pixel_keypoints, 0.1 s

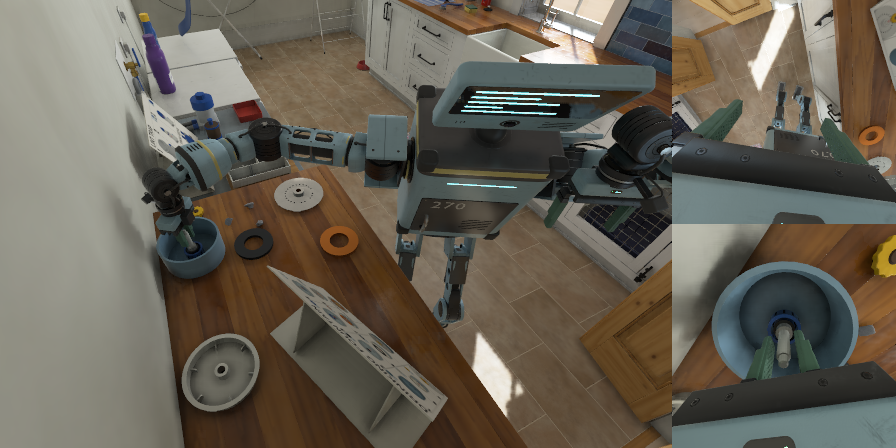R -444 43 1033, 1 69 73, 16 -72 68, 29. L 499 -2 708, 1 68 73, -100 -6 7, 110. Base. Camera 868, -1 -68 -73

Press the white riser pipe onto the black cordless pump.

R335470486345525484354503490 L775429500 B500500500
